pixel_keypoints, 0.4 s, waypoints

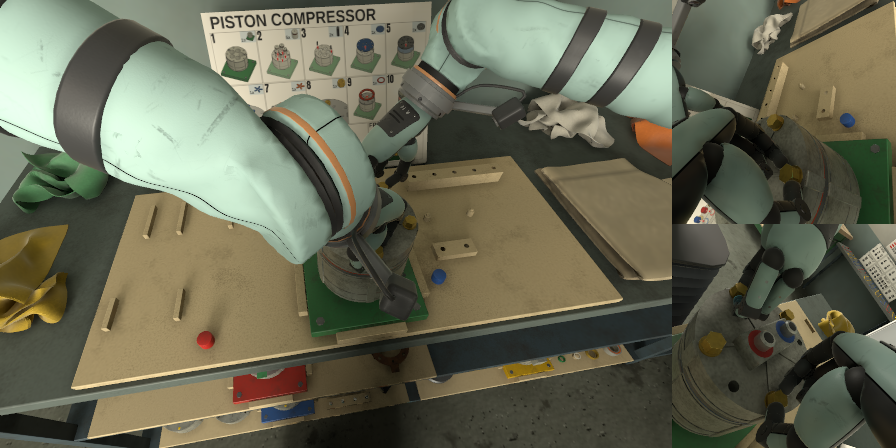R 58 -46 416, -1 62 78, -90 33 -28, 4, tips 15 26 90, 16 48 91, 6 36 59. L 44 32 355, 0 63 78, -59 63 -51, 6, tips 14 -25 91, 15 -52 92, 5 -36 62. Base. Head -1 37. Camera 458, 0 -63 -78

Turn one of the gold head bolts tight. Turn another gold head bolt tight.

R555324504549447495535447511t500506498i501494497m500500496 L555422499532545511546535490t501493497i501507497m500500496 B500500500
